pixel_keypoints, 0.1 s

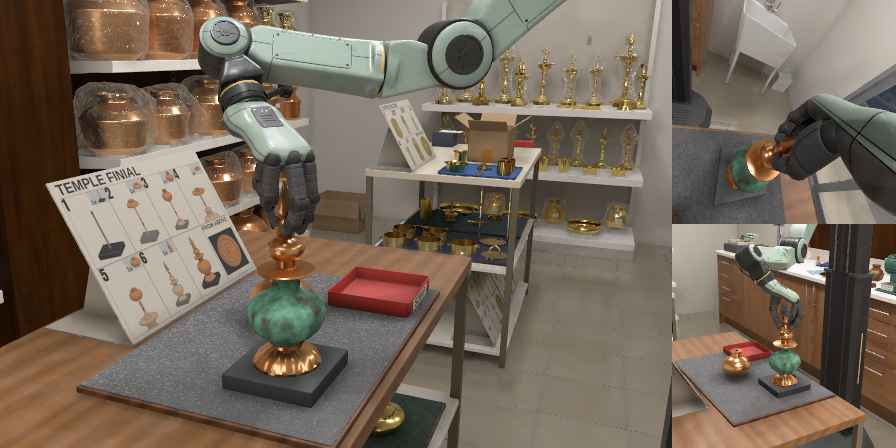R -71 -5 883, -1 97 26, 61 21 -76, 20, tips 20 35 148, 31 74 150, 8 75 149, -13 51 67. Camera 476, 1 -97 -26

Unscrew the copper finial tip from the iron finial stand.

R447364500441488503456499497t500499500i500500500m500500499r500499501
